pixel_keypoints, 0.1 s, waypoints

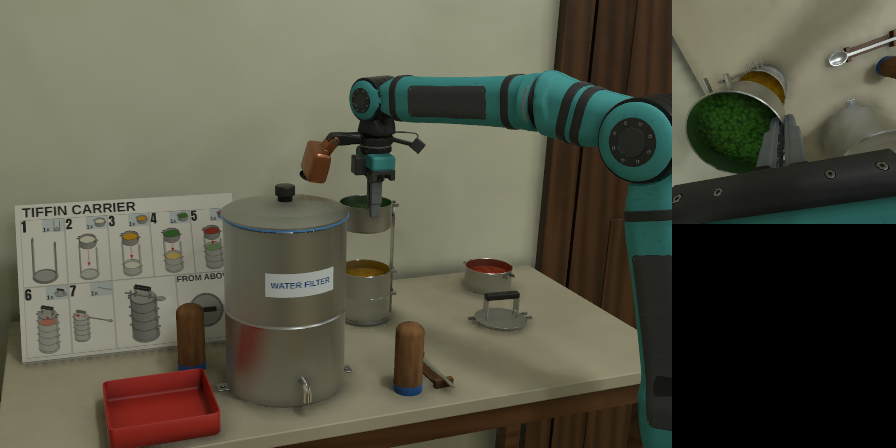R 76 -27 1581, -1 96 29, 27 29 -92, 4. Base. Camera 679, 2 -96 -29

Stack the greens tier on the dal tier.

R537442513534525511536529514 B501499500
